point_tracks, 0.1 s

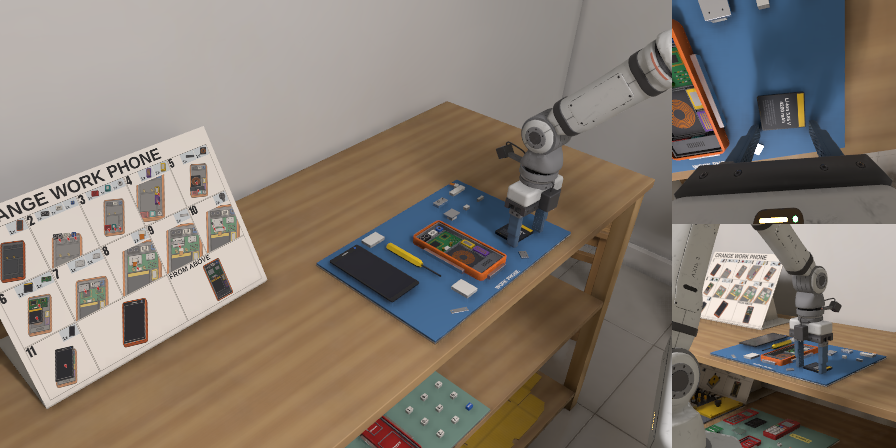R 376 18 1280, 0 82 58, 78 -36 51, 70. Camera 775, 0 -82 -58
0: (535.6, 180.4, 1.211)
1: (510.2, 240.5, 1.257)
2: (538.5, 223.9, 1.303)

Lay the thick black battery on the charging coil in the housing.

0: (535.6, 180.3, 1.211)
1: (511.9, 239.6, 1.260)
2: (537.1, 224.8, 1.300)
